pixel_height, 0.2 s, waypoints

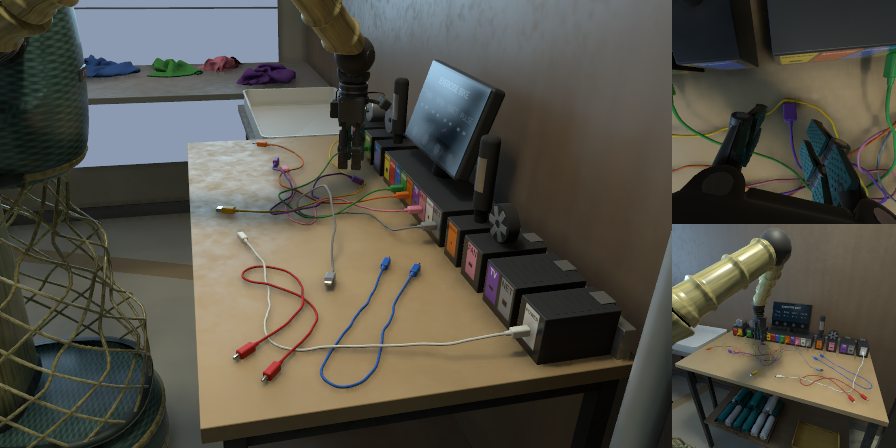R 44 458 1323, 0 100 0, -14 0 -99, 54. Base. Camera 523, 1 43 90, 100 -2 0

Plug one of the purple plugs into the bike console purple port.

R351158061500488510476 B500500500
